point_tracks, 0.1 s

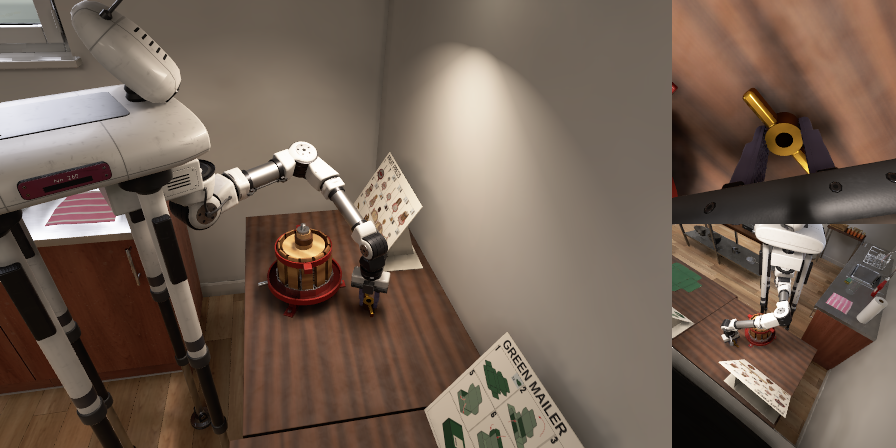R 104 249 1285, -2 82 56, 97 16 -20, 33. Base. Camera 1730, 2 -82 -57
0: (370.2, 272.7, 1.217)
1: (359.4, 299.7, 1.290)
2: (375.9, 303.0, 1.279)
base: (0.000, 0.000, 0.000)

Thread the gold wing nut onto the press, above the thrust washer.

0: (370.7, 266.9, 1.204)
1: (365.0, 295.4, 1.274)
2: (371.2, 296.7, 1.270)
